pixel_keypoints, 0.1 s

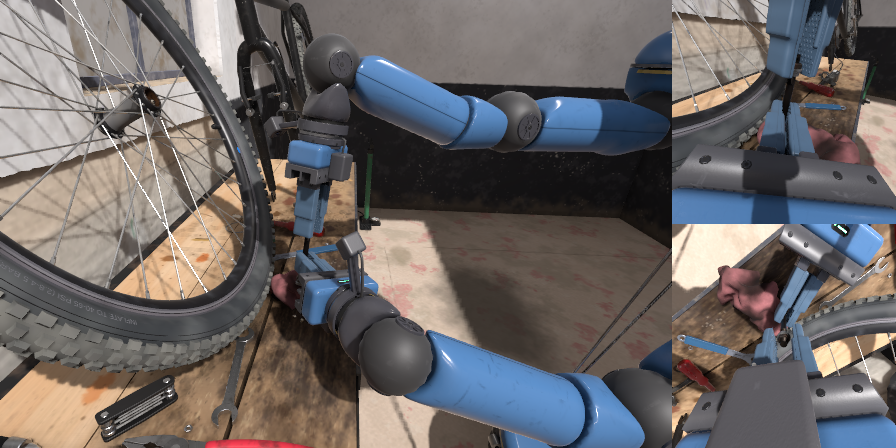R -40 2 555, -16 94 30, -40 21 -89, 22. L -45 60 565, -47 -34 81, 87 -1 50, 7. Camera 373, 3 -91 -41

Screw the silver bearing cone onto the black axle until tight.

R485379499478496496467505503 L509618500476556497464558503
